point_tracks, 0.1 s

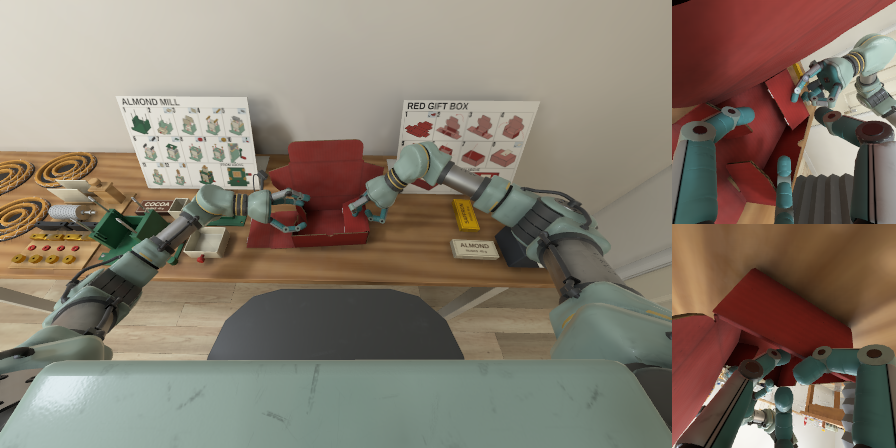R 63 -33 687, -57 50 65, 6 82 -57, 9, tips 0 0 147, 17 9 109, -16 9 109. L -100 -45 661, 94 4 34, 30 -58 -76, 77, tips 0 47 147, 40 -23 147, -41 -23 147. Base. Head 0 55. Camera 617, 0 -57 -82
0: (383.3, 188.9, 0.608)
1: (354.9, 208.6, 0.695)
2: (356.0, 216.2, 0.678)
3: (0.000, 0.000, 0.147)
4: (0.017, 0.009, 0.109)
5: (-0.016, 0.009, 0.109)
10: (258.1, 205.0, 0.621)
11: (304.2, 196.8, 0.625)
12: (298.2, 217.8, 0.698)
13: (0.000, 0.047, 0.147)
14: (0.040, -0.023, 0.147)
15: (-0.041, -0.023, 0.147)
base: (0.000, 0.000, 0.000)
head: (-0.002, 0.961)

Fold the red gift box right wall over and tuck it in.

0: (376.4, 187.7, 0.605)
1: (355.4, 209.7, 0.702)
2: (356.5, 217.5, 0.685)
3: (0.000, -0.002, 0.148)
4: (0.017, 0.010, 0.109)
10: (258.7, 206.9, 0.630)
11: (304.6, 197.0, 0.629)
12: (297.8, 220.9, 0.713)
14: (0.049, -0.043, 0.144)
15: (-0.040, -0.027, 0.146)
